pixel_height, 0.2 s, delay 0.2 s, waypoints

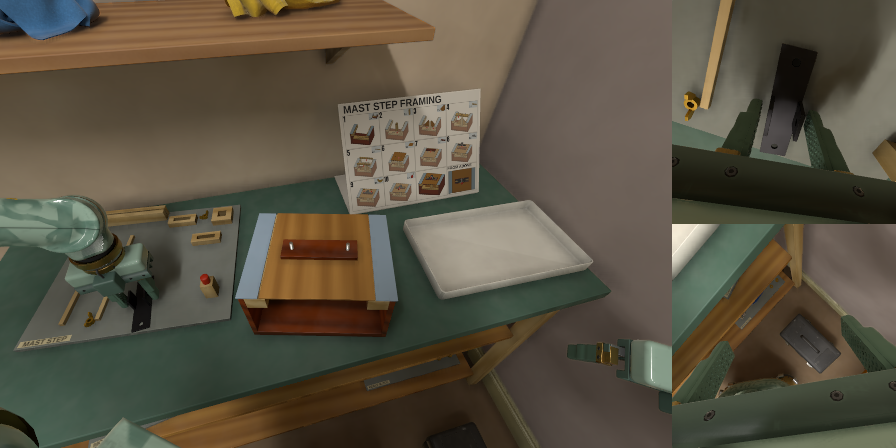R 412 446 145, 14 91 40, 94 1 -34, 110. L -390 518 300, 0 100 0, 94 1 34, 44. Base. Head 20 46. Camera 549, 0 72 69, 100 0 0

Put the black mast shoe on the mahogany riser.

R622366103499500500500 L138296030501500500500 B500500500 E498500
